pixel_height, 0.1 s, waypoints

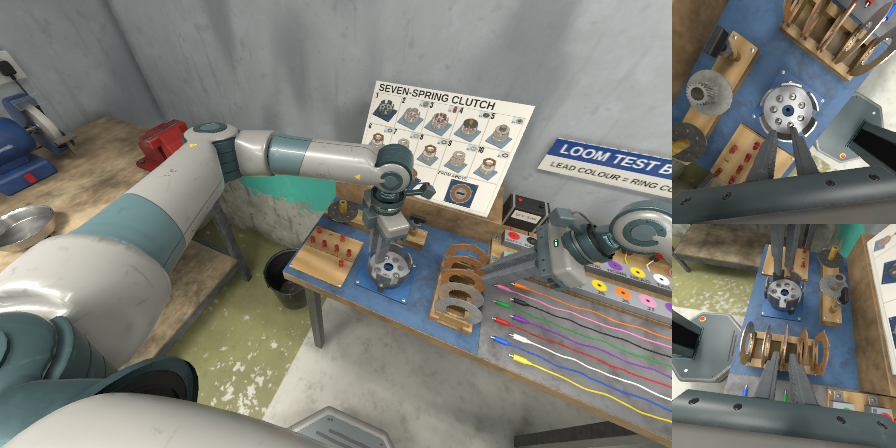R 346 516 318, -45 87 21, 43 0 90, 18. L 103 542 396, 0 100 0, 31 0 -95, 25. Base. Camera 633, 0 74 68, 100 0 0

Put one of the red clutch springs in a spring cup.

R488273117500500500500 L357239093500500500500 B499500500
